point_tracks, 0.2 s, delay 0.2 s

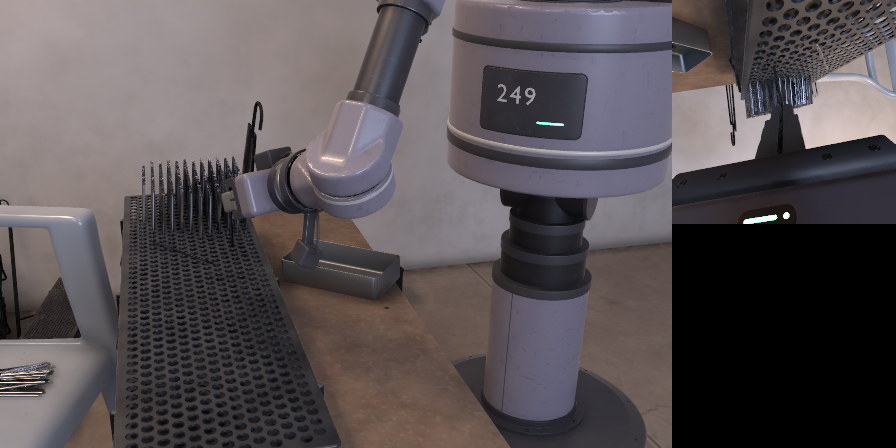R -128 -30 982, -55 9 83, -81 21 -55, 2. Camera 465, 0 -94 -35
0: (280.4, 187.7, 0.882)
1: (241.9, 198.0, 0.988)
2: (226.7, 201.3, 0.975)

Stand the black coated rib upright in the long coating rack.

0: (281.1, 213.5, 0.893)
1: (241.8, 221.5, 0.998)
2: (228.2, 224.8, 0.987)
